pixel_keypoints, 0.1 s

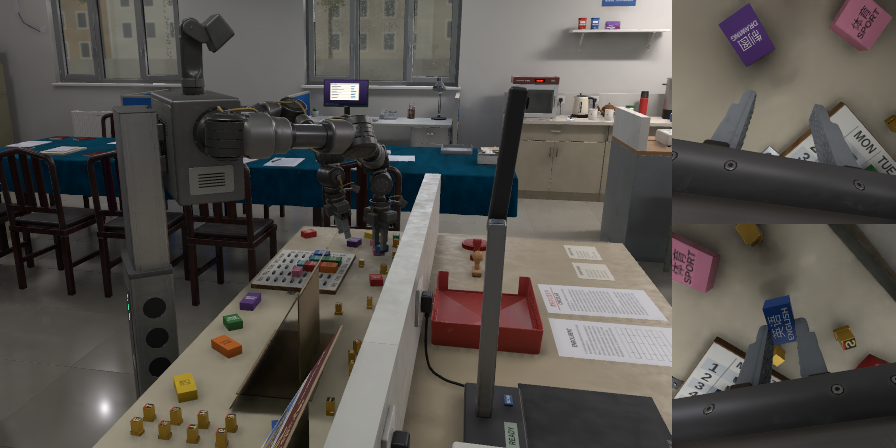R 142 70 1977, 1 96 27, 65 20 -73, 23. L 28 29 2106, 22 91 35, 36 26 -90, 54. Base. Camera 678, 0 -96 -28

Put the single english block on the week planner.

R533475493530527492535531494 L515462514528511518517504515 B500500500
